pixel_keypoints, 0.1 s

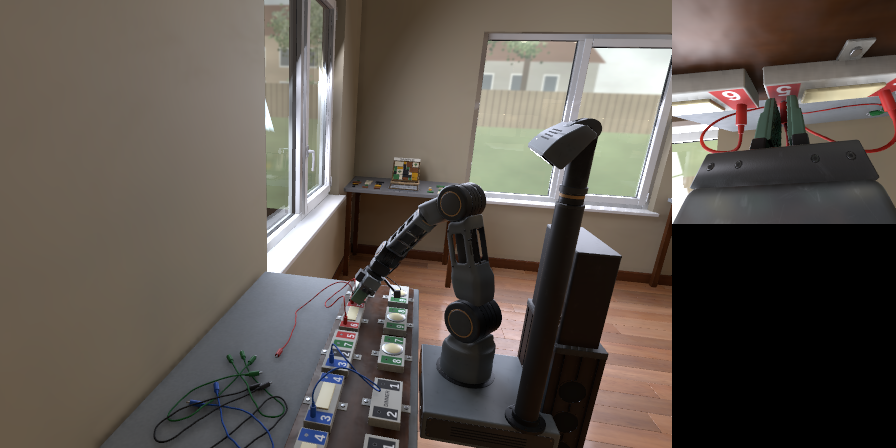R 72 251 1369, -54 80 26, -5 28 -96, 11. Base. Camera 677, 4 -96 -29

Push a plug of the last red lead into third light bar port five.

R539569508519609499520613507 B500500500
